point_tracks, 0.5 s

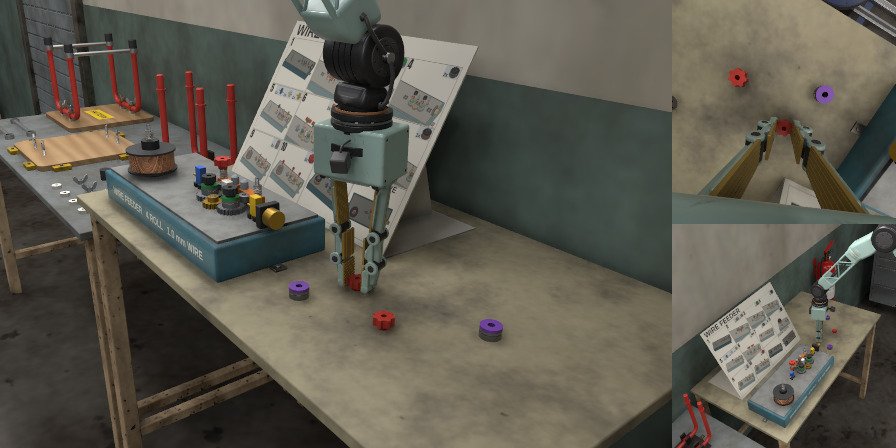R 34 77 1018, -1 92 38, -84 -21 50, 29. Base. Camera 1308, 1 -92 -38
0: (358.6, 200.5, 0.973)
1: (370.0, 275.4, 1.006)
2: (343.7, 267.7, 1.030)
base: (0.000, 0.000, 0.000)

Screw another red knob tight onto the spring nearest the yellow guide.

0: (356.5, 180.6, 0.964)
1: (360.3, 254.6, 1.005)
2: (349.3, 251.6, 1.014)
